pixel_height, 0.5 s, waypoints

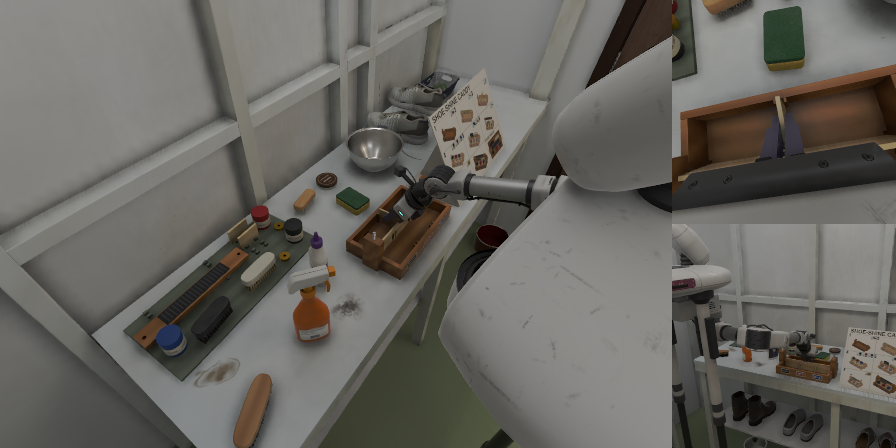R 136 748 786, -46 82 34, 59 0 81, 5. Base. Camera 795, -2 70 71, 100 3 0

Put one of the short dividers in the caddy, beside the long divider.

R388215046500500500511 B500500500
